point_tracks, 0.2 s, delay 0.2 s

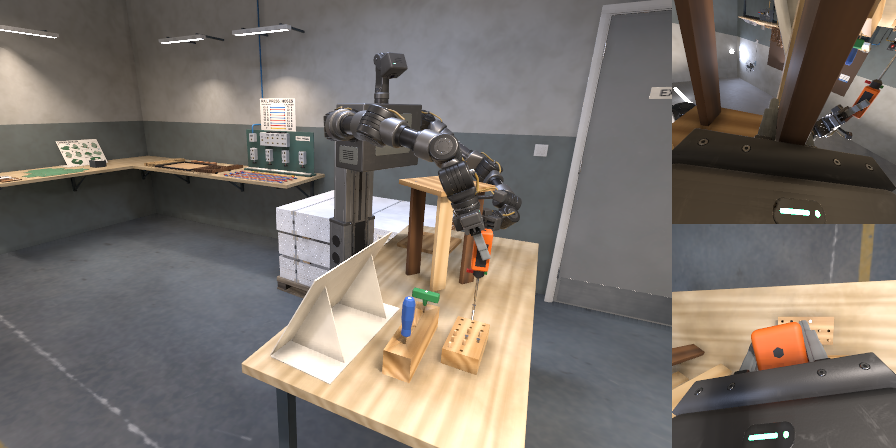R 390 72 971, 41 90 14, -31 28 -91, 42. L 462 -2 1326, -90 11 -42, 43 27 -86, 17. Base. Camera 636, 1 -95 -30
0: (467.3, 208.9, 0.954)
1: (482.9, 246.4, 0.999)
2: (484.2, 254.6, 0.943)
10: (488.1, 219.0, 1.376)
11: (467.4, 223.8, 1.310)
12: (460.0, 221.1, 1.342)
base: (0.000, 0.000, 0.000)

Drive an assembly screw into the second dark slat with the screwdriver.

0: (468.3, 196.3, 0.964)
1: (482.9, 234.6, 1.007)
2: (484.2, 240.9, 0.959)
10: (486.9, 219.0, 1.378)
11: (464.3, 223.6, 1.320)
12: (460.2, 222.1, 1.338)
